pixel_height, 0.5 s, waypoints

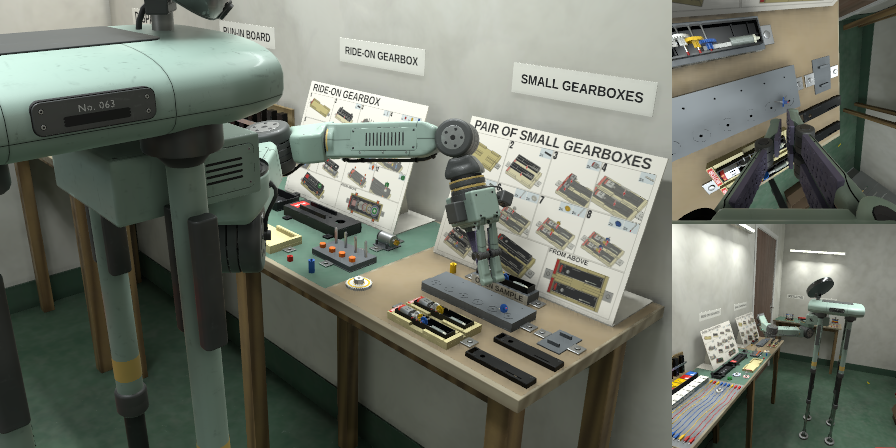R 264 544 1113, 20 89 -41, 39 -46 -80, 6. Base. Camera 628, 0 37 93, 100 1 0

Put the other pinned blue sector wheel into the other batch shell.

R500283064500502500502 B500500500
